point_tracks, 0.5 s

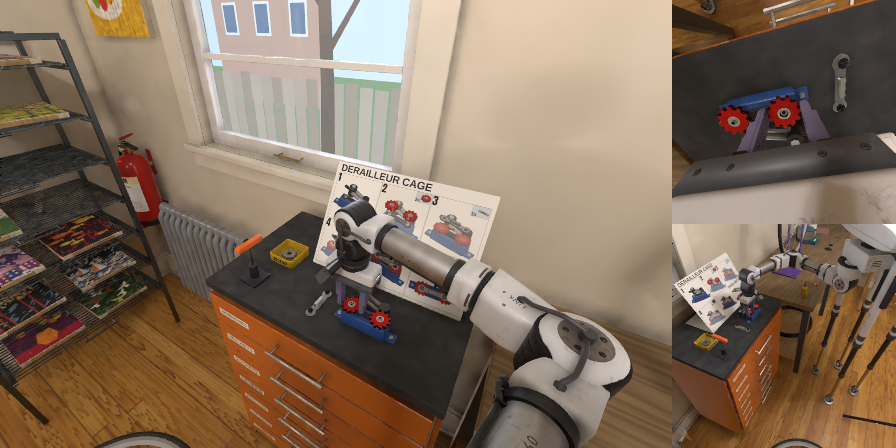R 36 179 705, 0 83 55, -85 -29 44, 44. Base. Head -8 33. Camera 592, 0 -84 -55
0: (352.7, 261.4, 0.638)
1: (363.3, 307.4, 0.691)
2: (338.8, 296.0, 0.719)
base: (0.000, 0.000, 0.000)
head: (-0.138, 0.577)

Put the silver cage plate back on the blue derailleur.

0: (352.8, 260.7, 0.638)
1: (365.4, 307.8, 0.687)
2: (337.0, 294.6, 0.720)
